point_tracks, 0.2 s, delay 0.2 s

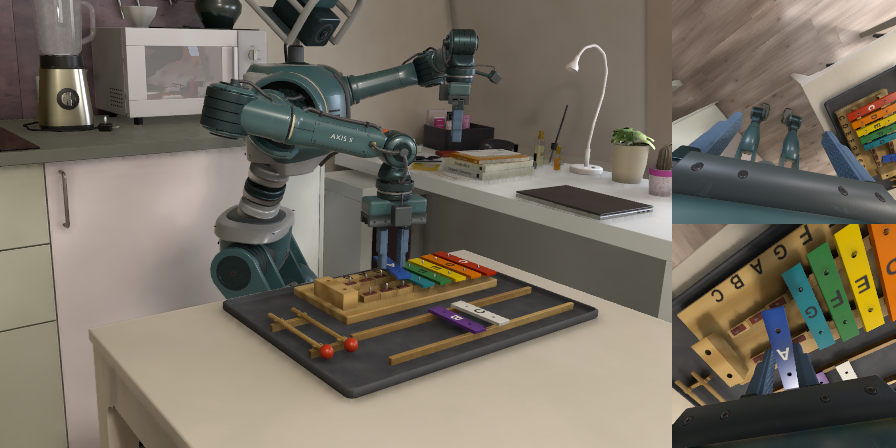R 103 68 1311, -2 97 25, 95 -6 31, 26. L 284 -214 1677, -2 97 26, -14 25 -96, 110. Base. Camera 1334, 2 -97 -26
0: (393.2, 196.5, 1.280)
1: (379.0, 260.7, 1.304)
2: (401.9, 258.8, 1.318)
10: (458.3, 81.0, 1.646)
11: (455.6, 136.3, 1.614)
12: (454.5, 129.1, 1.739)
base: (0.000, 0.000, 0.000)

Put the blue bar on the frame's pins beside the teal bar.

0: (394.2, 201.5, 1.312)
1: (383.7, 264.6, 1.333)
2: (399.3, 261.3, 1.354)
